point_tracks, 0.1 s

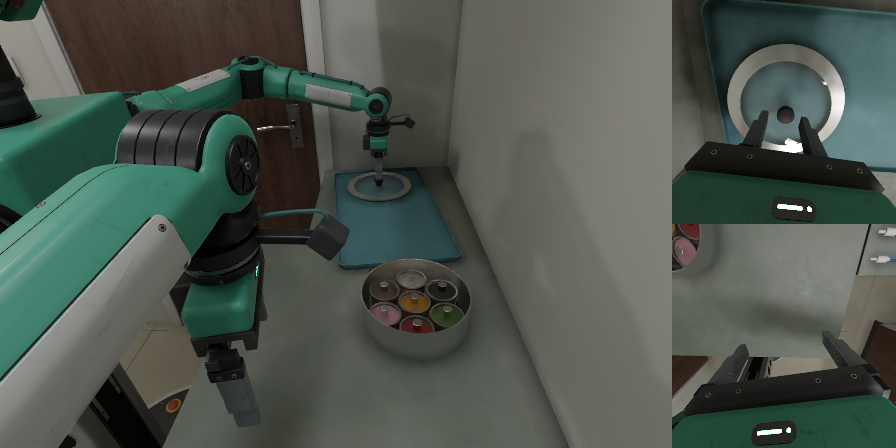R -84 132 363, 7 84 54, 12 53 -84, 110. L 132 -161 1105, 8 83 55, -8 55 -83, 46. Base. Camera 1376, -8 -84 -54
0: (222.8, 260.9, 0.298)
1: (256.0, 307.5, 0.417)
2: (245.5, 417.6, 0.308)
10: (377.4, 132.7, 1.039)
11: (378.0, 175.4, 1.077)
12: (377.7, 166.2, 1.132)
base: (0.000, 0.000, 0.000)

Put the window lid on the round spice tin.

0: (222.9, 260.7, 0.298)
1: (256.0, 307.4, 0.417)
2: (245.5, 417.4, 0.308)
10: (377.5, 132.6, 1.038)
11: (378.1, 175.3, 1.077)
12: (377.7, 166.1, 1.131)
